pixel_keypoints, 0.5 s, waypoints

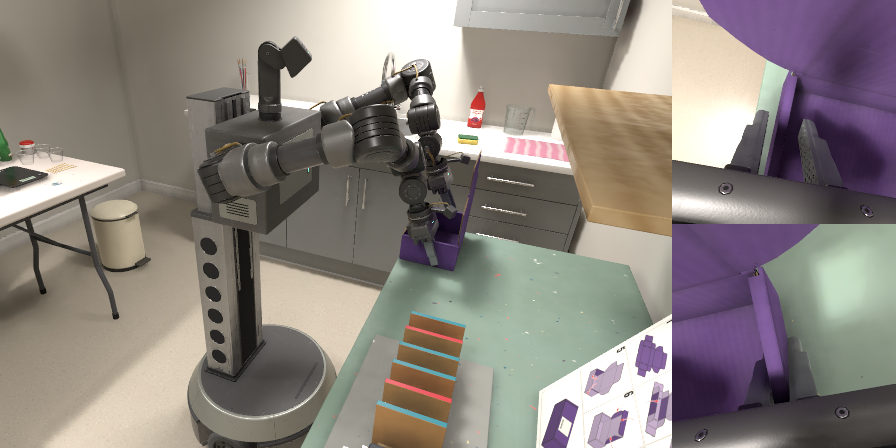R 267 95 1188, 33 90 28, -37 39 -84, 9. L 355 -48 1348, 38 89 26, -37 40 -84, 30. Base. Camera 1491, 5 -89 -45

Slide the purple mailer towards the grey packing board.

R588518419602578419600585424 L616389473620450449619450462 B500500501
